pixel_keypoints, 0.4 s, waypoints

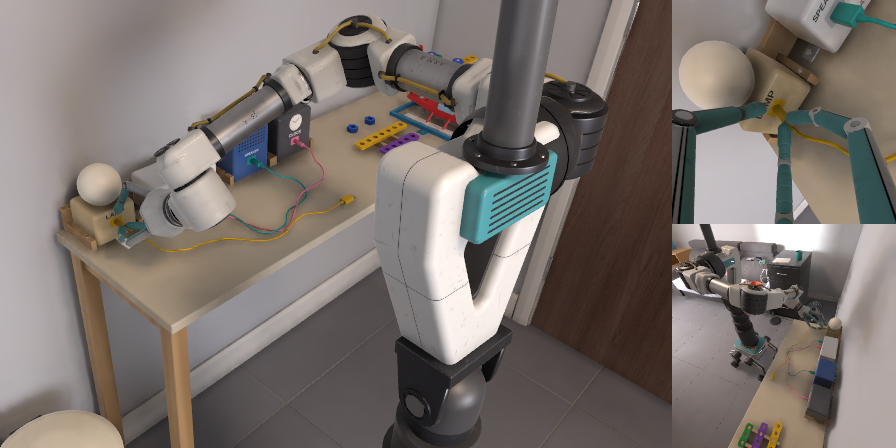R -392 1 1282, -65 13 75, 38 91 18, 17, tips 0 -29 200, 7 5 199, -7 5 199. Base. Camera 831, 8 -81 -58

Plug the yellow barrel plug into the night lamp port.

R321487499288488499295511499t500509500i499500500m500500500 B500500500
